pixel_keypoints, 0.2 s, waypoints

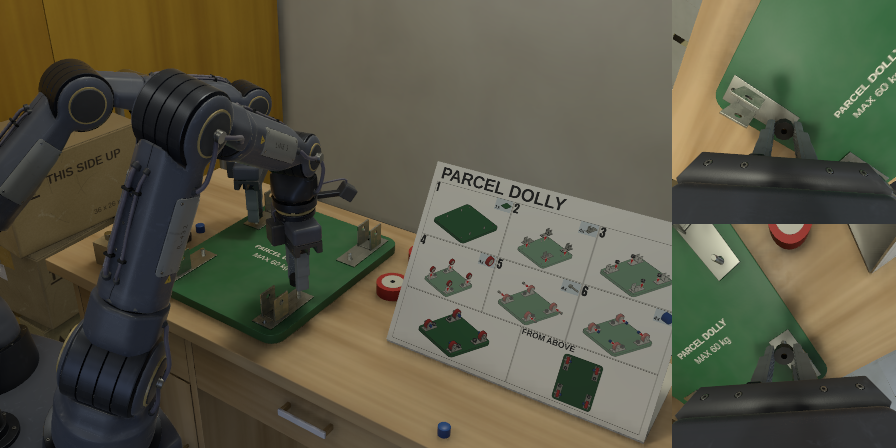R -62 87 1320, 2 87 50, 39 45 -80, 26. L -155 -24 1546, 1 87 49, -12 49 -86, 25. Base. Camera 1550, -2 -87 -50

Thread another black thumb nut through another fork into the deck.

R459484501458570499467589502 L415395500417488502421473498 B500500500
